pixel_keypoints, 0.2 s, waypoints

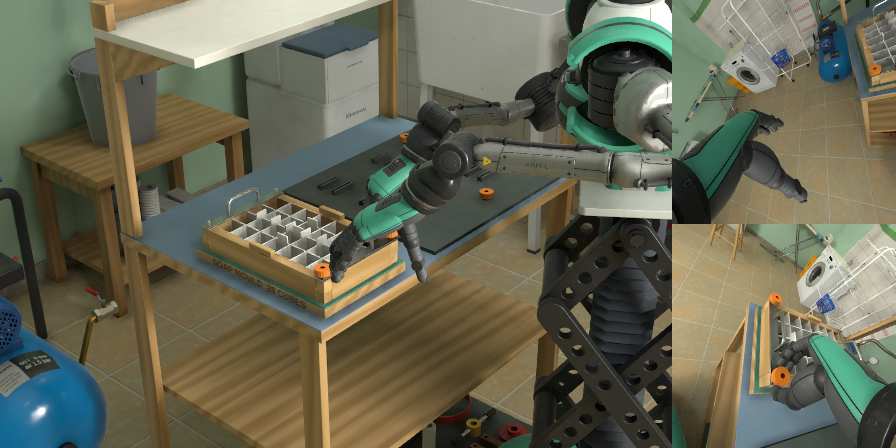R 102 8 1988, 3 88 48, -93 20 -30, 30, tips 15 24 124, 24 69 125, 6 70 125, -10 40 61, -22 40 55. L 65 67 1507, 3 88 47, 97 8 -21, 96, tips 15 12 123, 21 -106 124, 4 -106 125, -13 -107 122, -28 -104 102. Base. Camera 1833, -3 -88 -47

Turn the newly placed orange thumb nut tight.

R553418500561496506544513494t500500500i500500500m501500500r500500501l500500501 L544457500 B500500500
